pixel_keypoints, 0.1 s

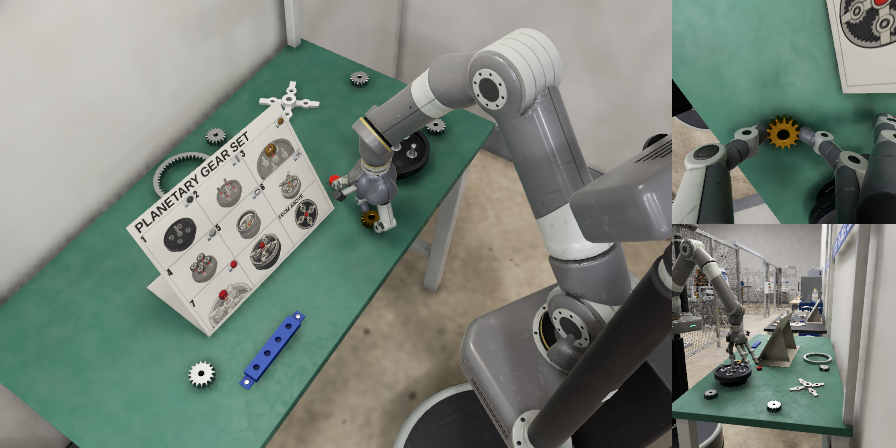R 83 -19 1453, 0 58 82, -49 -71 51, 39, tips 0 -33 175, 30 116 164, 0 29 178, -30 116 164. Base. Camera 1199, -1 -58 -82

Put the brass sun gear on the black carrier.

R537428490540489493530469488t500513497i500492505m500482495r500492506
